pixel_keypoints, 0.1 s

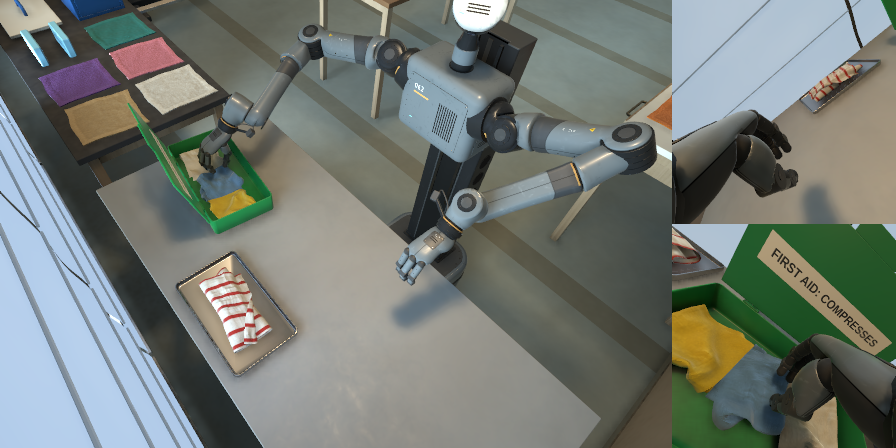R -397 -196 1428, -6 62 78, -84 40 -38, 28, tips 17 25 123, 26 69 125, 6 69 125, -15 70 121. L 188 114 1079, -19 69 70, 76 -35 54, 26, tips 17 -26 123, 25 -68 124, 6 -68 124, -14 -68 121. Base. Camera 1106, 3 -60 -80

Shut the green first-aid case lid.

R376362485389401487373409482t500499501i500501500m500500500r500500500 L588519500579559502565572498t500500500i500499500m500499500r500500500 B500500500
